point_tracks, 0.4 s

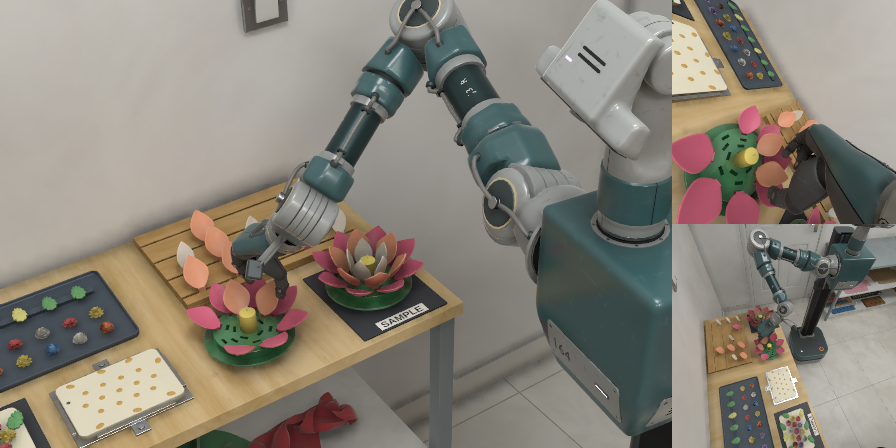R -111 93 1555, 12 68 72, -82 -34 46, 29, tips 15 17 124, 15 77 125, 7 44 70, -10 41 61, -21 39 55. Base. Camera 1035, -5 -82 -57
0: (249.0, 230.7, 1.469)
1: (275.5, 289.1, 1.544)
2: (251.0, 277.5, 1.566)
3: (0.015, 0.017, 0.124)
4: (0.015, 0.077, 0.125)
5: (0.007, 0.044, 0.070)
6: (-0.010, 0.041, 0.061)
7: (-0.021, 0.039, 0.055)
base: (0.000, 0.000, 0.000)

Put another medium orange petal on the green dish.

0: (250.9, 221.0, 1.460)
1: (276.5, 280.1, 1.536)
2: (248.2, 270.5, 1.555)
3: (0.015, 0.015, 0.124)
4: (0.015, 0.079, 0.125)
5: (0.007, 0.044, 0.073)
6: (-0.010, 0.041, 0.064)
7: (-0.021, 0.039, 0.059)
